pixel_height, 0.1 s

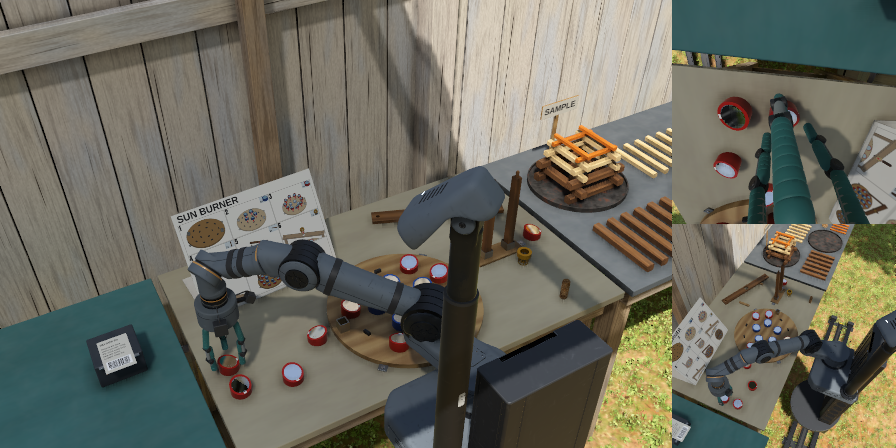R -334 1366 1214, 1 100 -1, -97 1 25, 67. Base. Camera 1409, -3 62 79, 100 4 0

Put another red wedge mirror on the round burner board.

R227360025500500500500 B500500500
